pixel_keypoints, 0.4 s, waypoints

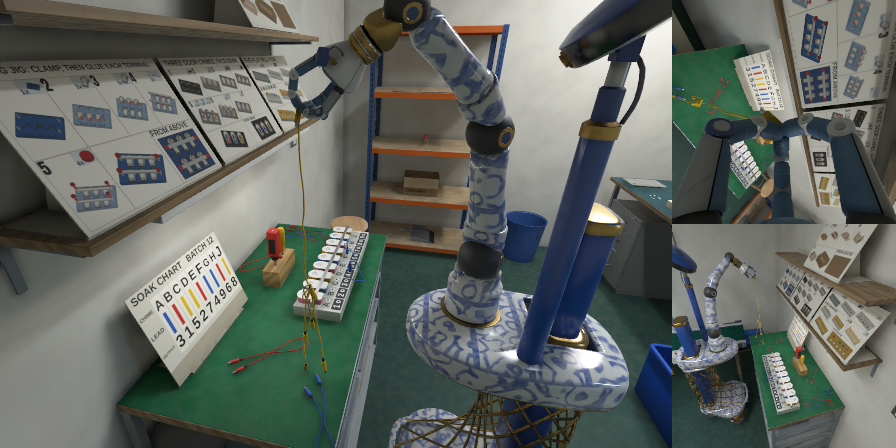R -71 -221 679, -74 51 45, -30 -84 46, 1, tips 0 -9 130, 8 2 134, -9 2 134. Base. Camera 837, 0 -90 -43

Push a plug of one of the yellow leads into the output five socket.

R508362585466419581465411576t500502498i487496491m513496491 B500500500
